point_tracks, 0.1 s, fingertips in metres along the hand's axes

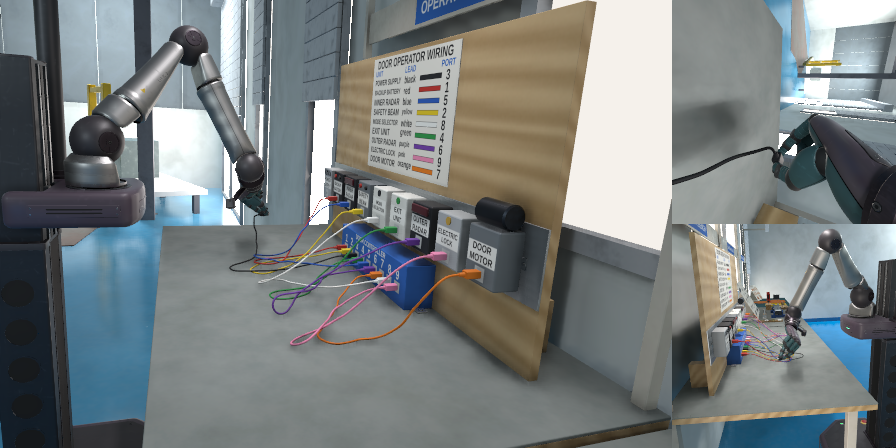R -232 -39 1519, 45 58 68, -74 -18 65, 4, tips 15 32 124, 17 57 125, 7 45 62, -10 42 56, -22 41 51. Base. Camera 392, 6 -98 -21
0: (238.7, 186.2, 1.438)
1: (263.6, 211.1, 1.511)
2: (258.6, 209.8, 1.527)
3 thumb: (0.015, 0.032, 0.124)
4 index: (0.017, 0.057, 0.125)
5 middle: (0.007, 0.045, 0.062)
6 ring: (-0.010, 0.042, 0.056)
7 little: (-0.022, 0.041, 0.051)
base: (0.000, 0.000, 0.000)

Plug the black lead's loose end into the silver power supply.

0: (250.1, 165.6, 1.468)
1: (276.6, 192.0, 1.526)
2: (273.7, 191.0, 1.542)
3 thumb: (0.018, 0.048, 0.119)
4 index: (0.019, 0.041, 0.119)
6 ring: (-0.010, 0.044, 0.055)
7 little: (-0.021, 0.041, 0.051)
